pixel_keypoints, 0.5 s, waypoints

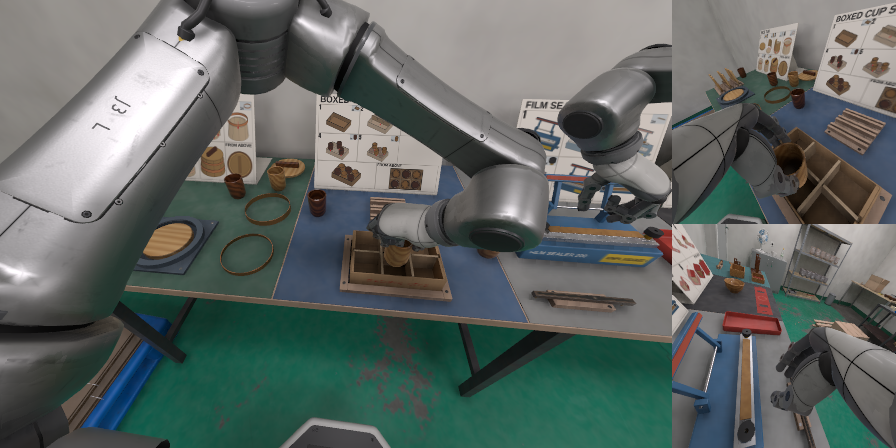R 532 -30 483, 19 56 81, 80 38 -45, 30, tips 15 28 134, 26 74 136, 7 73 135, -11 43 71. L 129 29 490, 16 45 88, 88 33 -33, 48, tips 13 -16 134, 26 -80 136, 7 -80 135, -11 -47 60. Base. Head 6 43. Camera 495, 0 -72 -69

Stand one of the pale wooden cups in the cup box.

R834411494761471498798486489t500500500i500499500m500500500r500500499 L572476494579527498553514490t501487498i499507499m500506499r500500500 B500500499
